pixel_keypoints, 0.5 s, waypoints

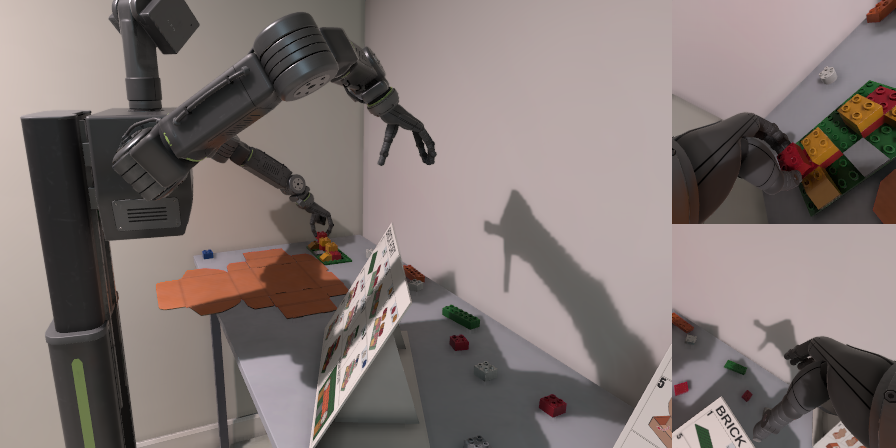R 141 -132 1061, 0 96 27, 97 -7 25, 81, tips 13 -10 103, 18 89 104, 3 90 105, -11 90 102, -24 88 86. L -50 32 1784, 0 96 27, -94 10 -33, 27, tips 13 -19 104, 20 -58 105, 5 -58 106, -8 -35 47, -19 -35 43. Base. Camera 570, 0 -96 -27

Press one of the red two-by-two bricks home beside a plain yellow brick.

R569314500 L484461499480512500489511498t501485496i499507498m500508498r500500500l500500500 B500500500
